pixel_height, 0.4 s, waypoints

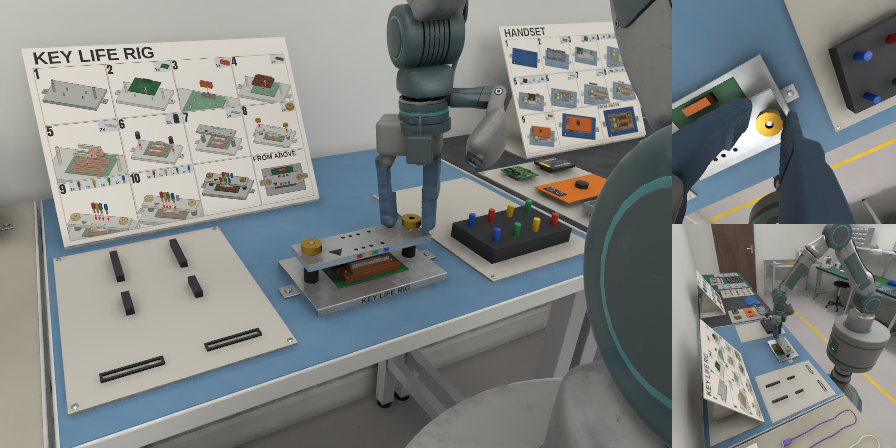R 130 331 663, 8 100 -2, 96 -9 -27, 36. Base. Camera 396, 1 45 89, 100 -2 0

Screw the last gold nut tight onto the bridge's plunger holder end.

R420220065500492500480 B500500500
